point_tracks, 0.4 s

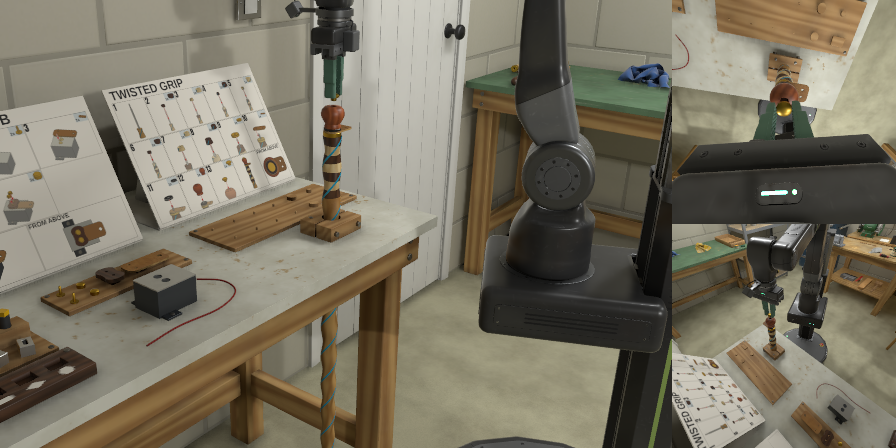R -5 -255 1456, -2 93 37, 39 -34 86, 20. Base. Camera 600, 2 -93 -37
0: (333.5, 24.7, 1.411)
1: (328.2, 91.3, 1.439)
2: (336.5, 87.3, 1.473)
base: (0.000, 0.000, 0.000)

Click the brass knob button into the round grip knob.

0: (333.3, 33.0, 1.417)
1: (330.1, 98.1, 1.453)
2: (334.3, 96.0, 1.470)
